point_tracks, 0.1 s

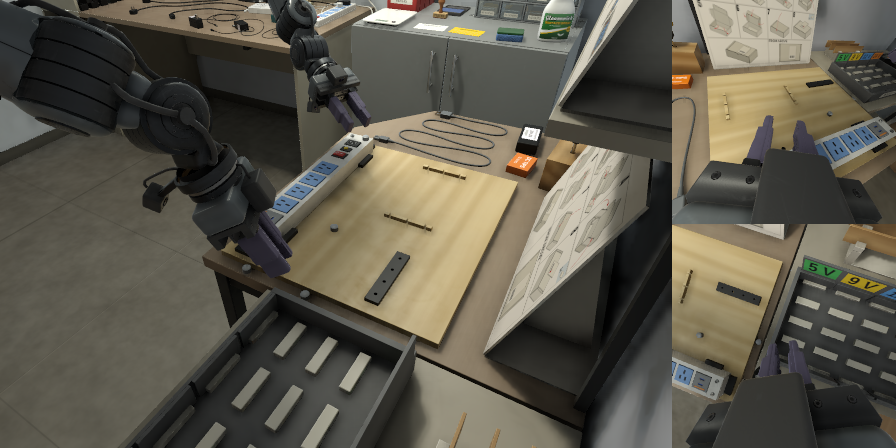R -73 43 548, 44 70 56, -1 63 -78, 16. L 42 -208 900, 48 80 -36, -86 34 -38, 31. Base. Camera 531, -3 -78 -63
0: (218.6, 184.7, 0.481)
1: (277.6, 247.9, 0.562)
2: (274.3, 268.3, 0.534)
10: (327.3, 79.4, 0.943)
11: (344.9, 123.3, 0.890)
12: (366.1, 116.8, 0.910)
base: (0.000, 0.000, 0.000)

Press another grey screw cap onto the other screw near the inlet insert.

0: (218.6, 184.8, 0.480)
1: (277.6, 248.0, 0.562)
2: (274.3, 268.4, 0.533)
10: (336.2, 81.1, 0.911)
11: (339.1, 134.7, 0.875)
12: (363.6, 130.6, 0.885)
